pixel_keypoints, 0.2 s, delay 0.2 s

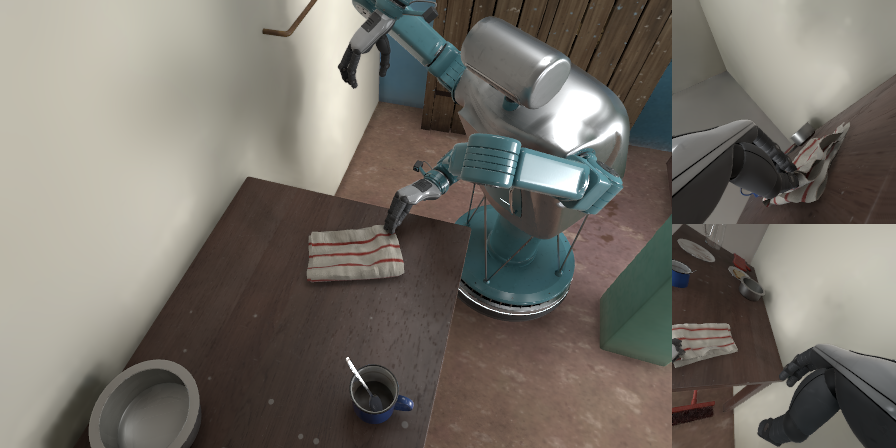R 72 -335 1034, 6 62 78, -90 37 -23, 60, tips 15 9 124, 21 84 126, 4 84 125. L 130 5 1087, -48 83 28, 56 4 83, 0, tips 14 -37 125, 21 -50 126, 4 -50 125. Camera 903, -5 -62 -78

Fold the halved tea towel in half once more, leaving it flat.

R530203500545272500516287501t500500500i500500500m500499500 L580435499557501505550499493t501505500i500489499m500488500
